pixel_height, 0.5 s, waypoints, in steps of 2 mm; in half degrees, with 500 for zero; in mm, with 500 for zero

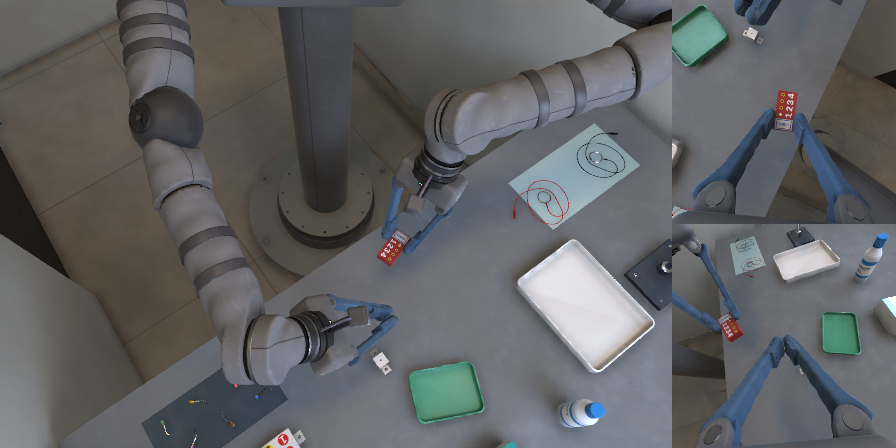R 72 813 195, 69 66 31, 41 1 -91, 1. L 107 834 342, -24 92 -31, -79 0 61, 28. Camera 1714, 0 92 40, 100 1 0

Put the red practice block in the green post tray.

R382276459500456500501 L400236440500500500473
